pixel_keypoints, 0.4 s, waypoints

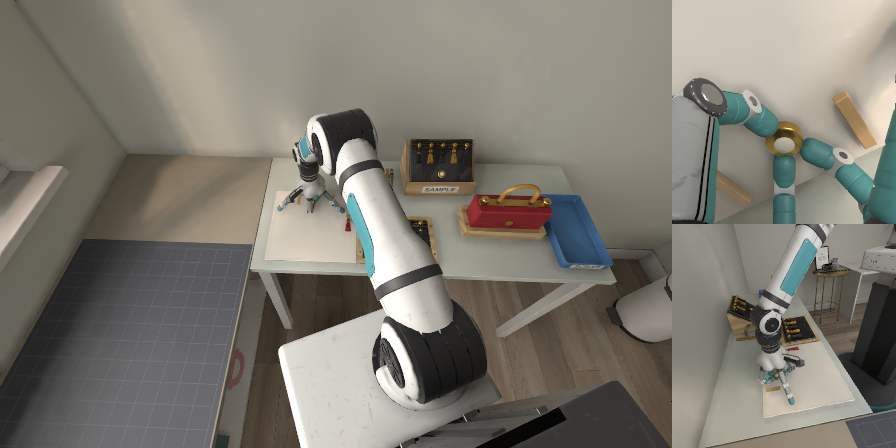R -86 -74 1152, 0 55 83, 4 -83 55, 25, tips 0 -21 133, 112 -36 130, 12 17 133, -12 16 133, -110 -36 132. Camera 924, 0 -56 -83

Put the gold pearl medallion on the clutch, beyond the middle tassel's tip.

R478433471480472476481460471t500502499i495501504m499499499r501499499l502501502
